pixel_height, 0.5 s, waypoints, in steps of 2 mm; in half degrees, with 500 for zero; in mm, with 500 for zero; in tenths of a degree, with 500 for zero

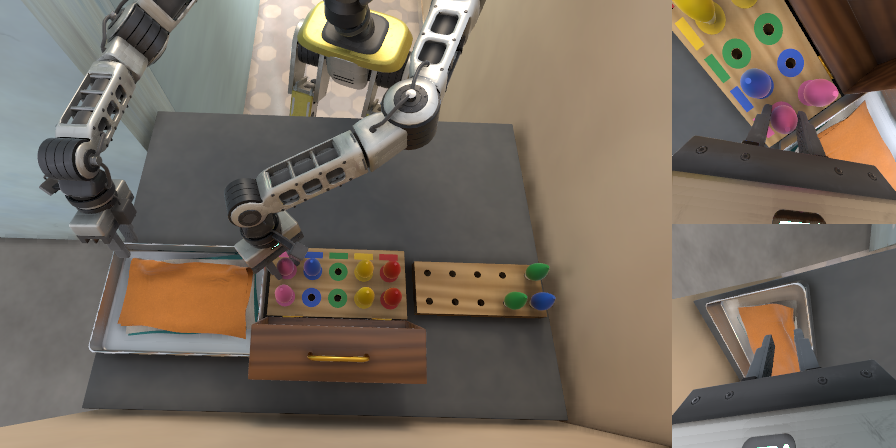R -389 672 222, -1 95 -32, 2 32 95, 28. L -85 712 190, 20 95 -23, -76 1 -65, 34. Base. Camera 1561, 2 93 37, 100 -2 0

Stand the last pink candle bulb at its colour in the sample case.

R126243444 L285265425500500500507 B500500500
